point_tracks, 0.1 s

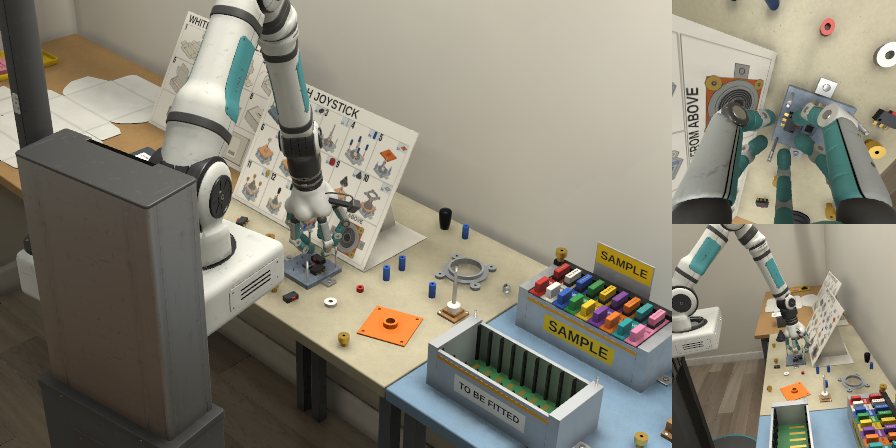R -36 37 2213, 12 78 61, -98 17 -2, 38, tips 0 -30 147, 28 -9 147, 13 17 144, -18 24 147, -28 -9 146. Base. Camera 2034, 0 -86 -52
0: (309.2, 194.0, 2.140)
1: (331.5, 238.9, 2.213)
2: (303.2, 243.9, 2.212)
3: (0.000, -0.030, 0.147)
4: (0.028, -0.009, 0.147)
5: (0.013, 0.017, 0.144)
6: (-0.018, 0.024, 0.147)
7: (-0.028, -0.009, 0.146)
base: (0.000, 0.000, 0.000)

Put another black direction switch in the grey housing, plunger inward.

0: (296.8, 176.3, 2.142)
1: (320.4, 221.9, 2.215)
2: (289.2, 227.3, 2.213)
4: (0.029, -0.009, 0.147)
5: (0.018, 0.024, 0.147)
6: (-0.018, 0.025, 0.147)
